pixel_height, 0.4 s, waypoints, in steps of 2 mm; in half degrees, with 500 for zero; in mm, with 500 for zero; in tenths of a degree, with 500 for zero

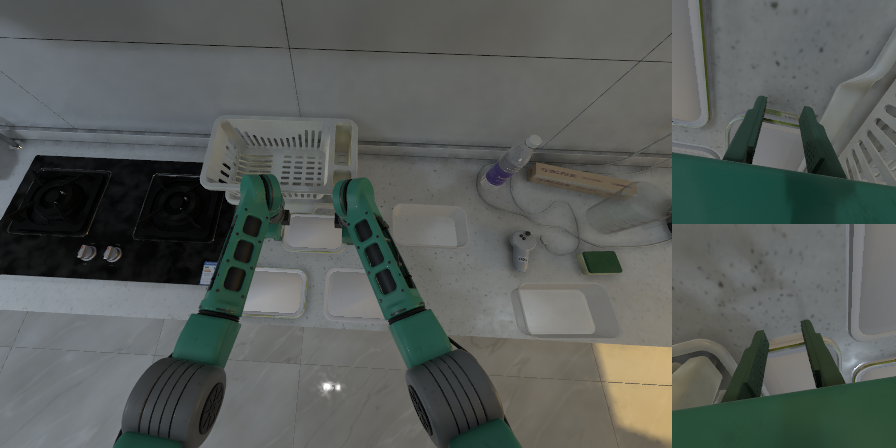R 44 761 261, 2 100 0, -6 0 -100, 41. L -169 760 274, -2 100 1, 6 -1 100, 41. Base. Camera 1637, 0 93 36, 100 0 0

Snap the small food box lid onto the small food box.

R347234443500500502501 L281230443499500498501 B500500500
